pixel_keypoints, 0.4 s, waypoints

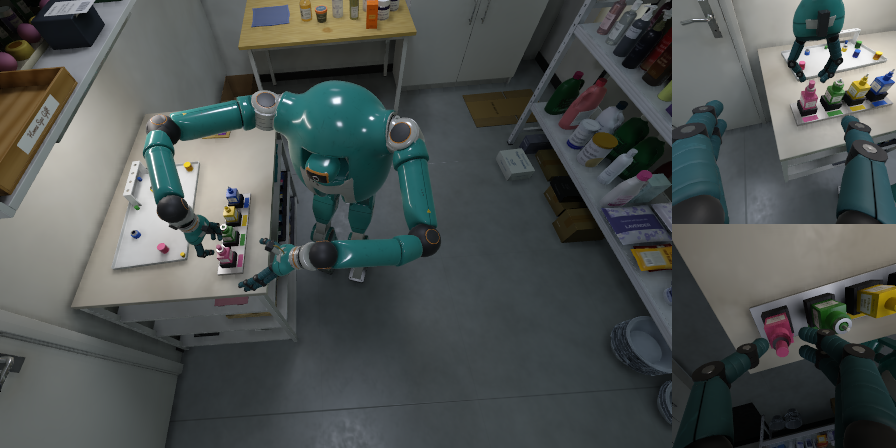R -399 66 1021, 10 44 89, 15 -89 43, 33, tips 0 -26 145, 12 24 146, -12 24 147. L -230 111 896, -85 15 51, 20 -80 56, 126, tips 0 75 146, 12 -74 147, -12 -74 147. Base. Camera 1874, -5 -52 -85

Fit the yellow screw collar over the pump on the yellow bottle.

R337487545351523541364502539t500500500i500500501m500500500 L451551500427525500410591501t500500500 B500500500
